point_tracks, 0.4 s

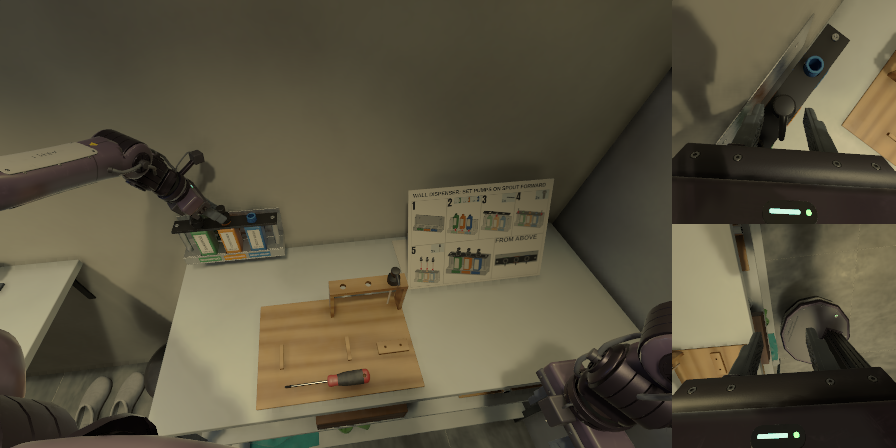R 342 318 493, 5 67 74, 11 73 -67, 50. L -314 -30 802, 36 38 85, 63 57 -52, 46. Base. Head 16 47. Camera 809, 0 -68 -73
0: (589.3, 402.1, 0.405)
1: (535.0, 395.8, 0.517)
2: (560.2, 446.6, 0.470)
10: (178.7, 190.2, 0.699)
11: (220.8, 218.7, 0.784)
12: (209.9, 204.7, 0.819)
base: (0.000, 0.000, 0.000)
head: (0.280, 0.820)

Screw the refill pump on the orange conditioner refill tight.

0: (589.5, 403.0, 0.404)
1: (535.1, 396.4, 0.516)
2: (560.3, 447.4, 0.469)
10: (177.9, 189.6, 0.650)
11: (220.2, 211.1, 0.756)
12: (197.8, 204.9, 0.771)
